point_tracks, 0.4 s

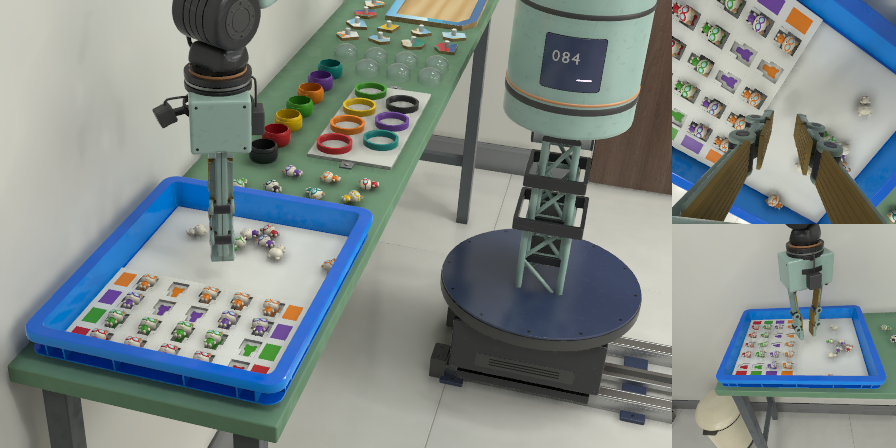R -166 21 1462, -4 86 50, -14 -50 85, 31. Camera 847, 3 -86 -51
0: (219.0, 163.2, 1.402)
1: (221.6, 246.5, 1.440)
2: (219.9, 228.4, 1.484)

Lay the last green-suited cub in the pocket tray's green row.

0: (228.5, 150.3, 1.467)
1: (238.9, 228.8, 1.510)
2: (222.5, 214.2, 1.546)
